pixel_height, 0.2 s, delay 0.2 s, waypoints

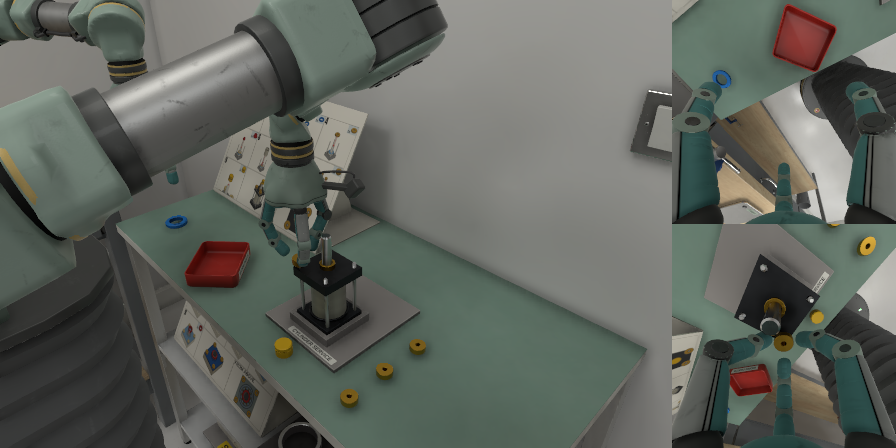R -67 416 640, 0 100 0, -73 0 -69, 32, tips 0 -24 147, 21 12 146, -21 12 147. L -344 343 820, 0 100 0, 70 0 -71, 142, tips 0 82 147, 71 -41 147, -71 -41 147. Base. Camera 566, -1 50 86, 100 3 0

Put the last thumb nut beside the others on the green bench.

R299253141500543500501t500500500i501500500m500500500 L149163223500500500500 B500501500
